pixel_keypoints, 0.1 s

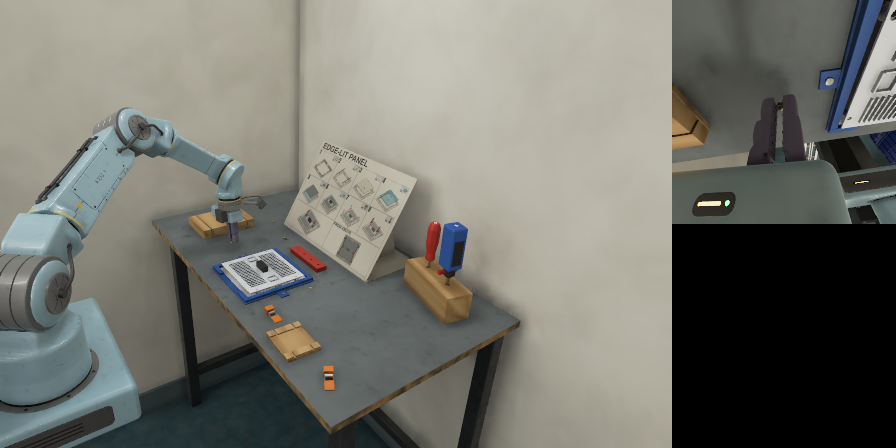R -294 39 1383, 4 93 35, 69 23 -69, 8. Base. Camera 1481, 4 -90 -43

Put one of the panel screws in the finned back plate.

R385461488394518489397520492 B500500500
